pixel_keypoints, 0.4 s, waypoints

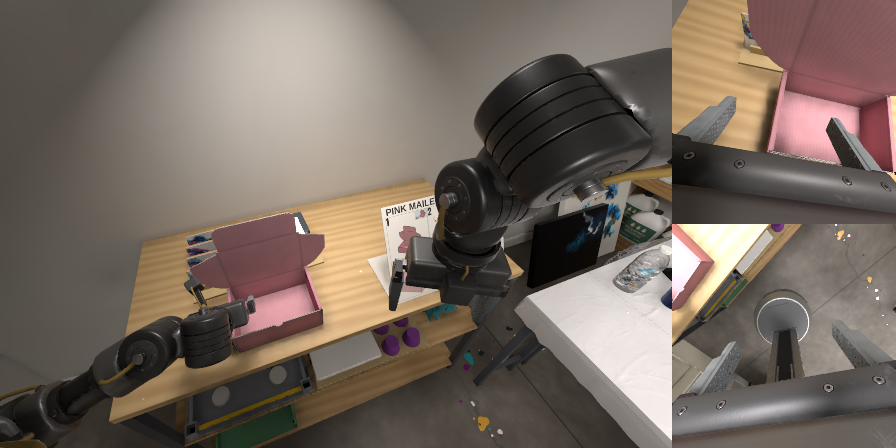R 146 123 415, 0 74 68, 99 11 -11, 110. L -261 199 659, -24 7 97, 94 -24 25, 110. Base. Camera 754, 0 -74 -68

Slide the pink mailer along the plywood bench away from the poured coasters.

R621541501 L381644531409616518370633535
